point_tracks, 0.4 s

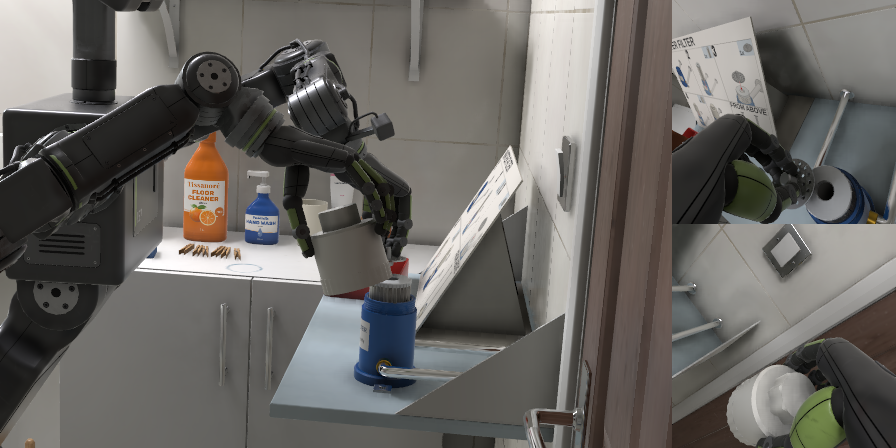R 8 13 1178, 27 96 5, 95 -27 15, 70, tips 14 6 124, 21 91 125, 5 91 125, -13 85 122, -27 86 109. L 71 33 1451, 4 99 10, -74 10 -67, 6, tips 15 -36 124, 21 -56 125, 4 -56 125, -13 -52 122, -28 -53 110. Base. Camera 498, 5 -98 -20
0: (313.4, 131.1, 1.172)
1: (303.6, 245.3, 1.171)
2: (379.8, 223.4, 1.185)
3: (0.014, 0.006, 0.124)
4: (0.021, 0.091, 0.125)
5: (0.005, 0.091, 0.125)
6: (-0.013, 0.085, 0.122)
7: (-0.027, 0.086, 0.109)
10: (383.4, 160.0, 1.439)
11: (380.0, 247.8, 1.442)
12: (393.0, 245.7, 1.459)
13: (0.015, -0.036, 0.124)
14: (0.021, -0.056, 0.125)
15: (0.004, -0.056, 0.125)
16: (-0.013, -0.052, 0.122)
17: (-0.028, -0.053, 0.110)
base: (0.000, 0.000, 0.000)

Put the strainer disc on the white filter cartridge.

0: (312.7, 130.6, 1.172)
1: (309.4, 243.0, 1.172)
2: (373.0, 224.7, 1.184)
3: (0.016, 0.047, 0.116)
4: (0.020, 0.064, 0.123)
5: (0.006, 0.076, 0.123)
10: (387.0, 164.3, 1.409)
11: (385.3, 253.7, 1.414)
12: (395.7, 252.0, 1.428)
13: (0.016, -0.045, 0.121)
14: (0.020, -0.050, 0.123)
15: (0.004, -0.053, 0.124)
16: (-0.013, -0.053, 0.122)
